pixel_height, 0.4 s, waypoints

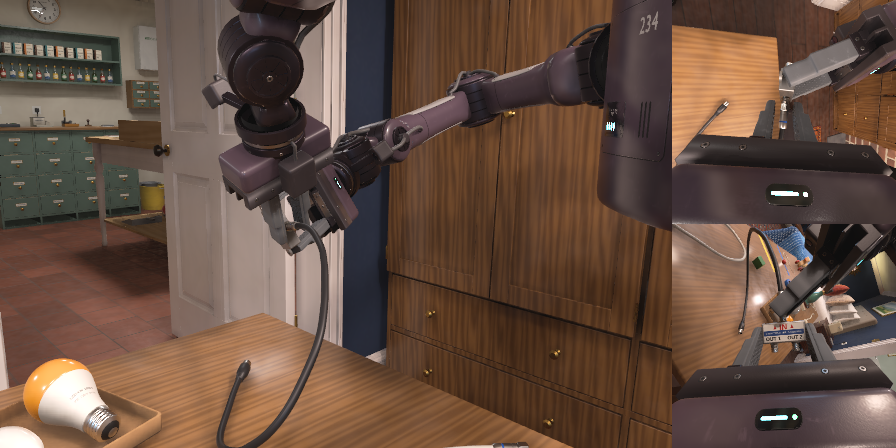R -61 132 658, -44 29 -85, -50 -86 -4, 54. L -52 127 621, 8 84 54, 75 -40 52, 23. Base. Camera 294, 0 20 98, 100 -1 0

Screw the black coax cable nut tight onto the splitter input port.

R284222162500500500486 L289225166535484437500 B500500500
